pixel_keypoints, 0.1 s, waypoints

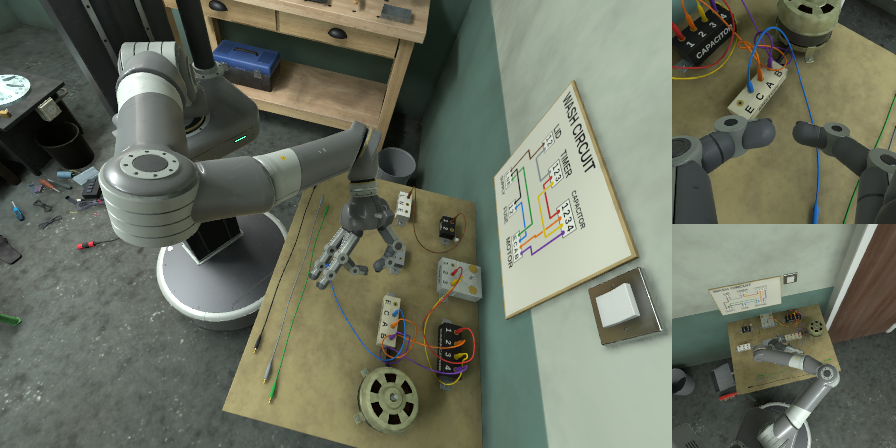R 80 108 694, 11 97 20, -94 17 -31, 14, tips 0 -20 158, 30 125 157, 0 18 160, -30 125 157. Base. Camera 760, 11 -53 -84

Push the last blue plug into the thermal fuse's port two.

R513484442520552493508557495t500499500i500500500m500501500r500500500 B500500500
